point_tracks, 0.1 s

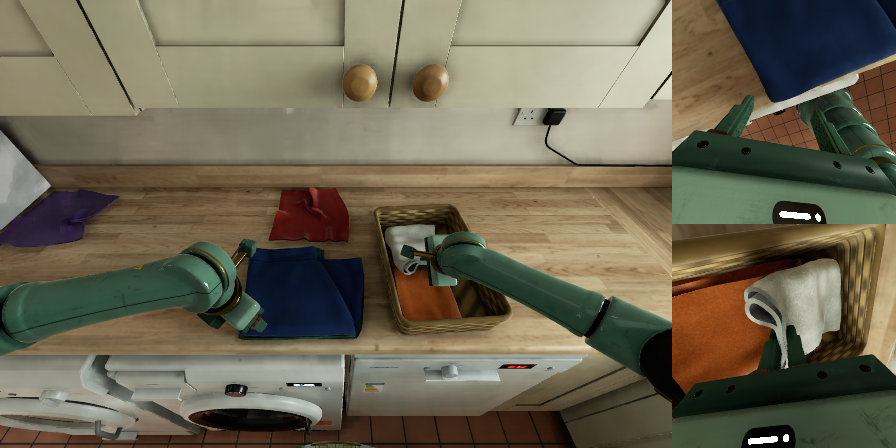R 232 102 725, -3 20 98, -4 -98 20, 10. L -181 174 548, 0 50 87, 82 50 -29, 80. Base. Head 0 46. Camera 1583, 0 -70 -72
0: (443.4, 258.7, 0.607)
1: (425.2, 268.1, 0.722)
2: (424.0, 256.5, 0.728)
10: (221.4, 294.3, 0.444)
11: (261.8, 326.8, 0.534)
12: (225.1, 296.9, 0.563)
base: (0.000, 0.000, 0.000)
head: (0.001, 0.799)

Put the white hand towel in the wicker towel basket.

0: (442.5, 261.7, 0.613)
1: (424.6, 270.7, 0.727)
2: (423.5, 260.9, 0.732)
10: (221.5, 294.4, 0.444)
11: (261.9, 326.9, 0.534)
12: (225.1, 297.0, 0.562)
